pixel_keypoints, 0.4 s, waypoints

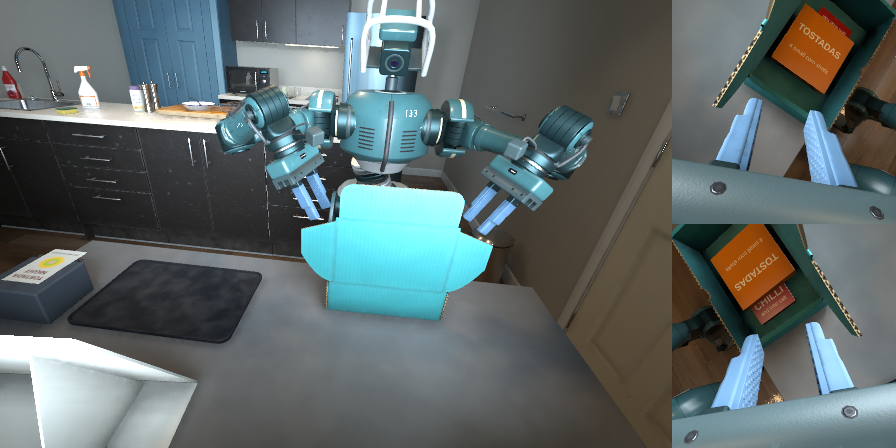R -35 -32 622, 42 84 34, -45 52 -73, 36. L 276 -6 605, -55 75 36, -27 -57 78, 36. Base. Camera 477, 5 -89 -46

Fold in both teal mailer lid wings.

R438392399471471430467491410 L714424387654495419666517401
